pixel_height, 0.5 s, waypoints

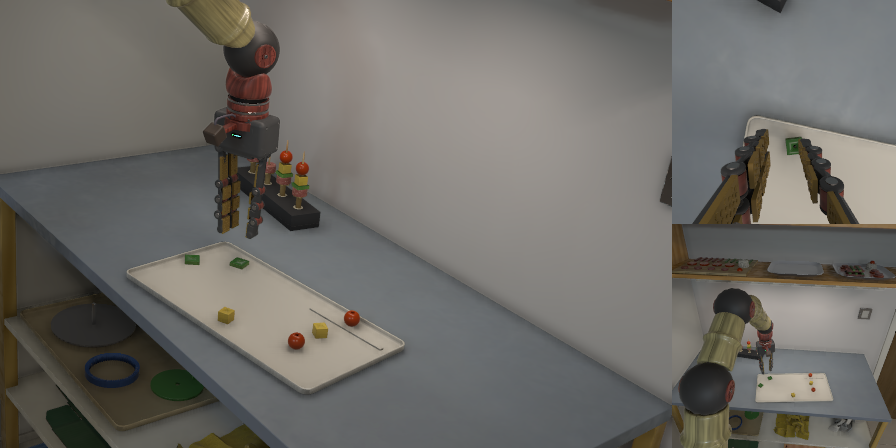R -78 621 1401, 2 100 1, 88 -1 -48, 32. Base. Camera 691, 5 40 92, 99 -12 0

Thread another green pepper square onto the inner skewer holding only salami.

R241228066500491502500 B500500500
